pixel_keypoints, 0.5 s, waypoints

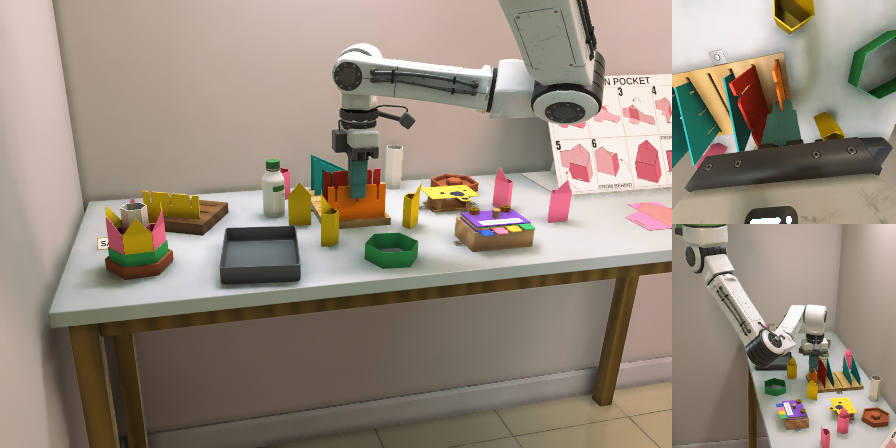R 39 -62 1147, -1 93 38, 24 37 -90, 2. Base. Camera 443, 1 -93 -38

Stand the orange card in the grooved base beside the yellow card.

R516256462514357461516360465
